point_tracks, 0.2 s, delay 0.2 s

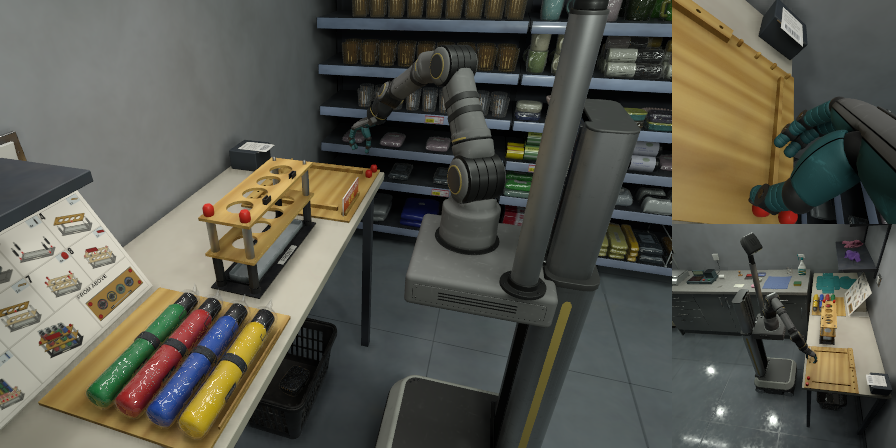R 80 -248 1472, 2 86 50, -73 -33 59, 40, tips 13 13 105, 18 65 105, 4 65 105. Base. Camera 1524, -2 -86 -51
0: (359.9, 110.9, 1.412)
1: (366.6, 149.3, 1.455)
2: (352.6, 145.0, 1.490)
3: (0.013, 0.013, 0.105)
4: (0.018, 0.065, 0.105)
5: (0.004, 0.065, 0.105)
base: (0.000, 0.000, 0.000)

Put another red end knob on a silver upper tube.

0: (369.0, 123.2, 1.498)
1: (374.4, 159.3, 1.540)
2: (362.0, 154.5, 1.578)
3: (0.012, 0.013, 0.105)
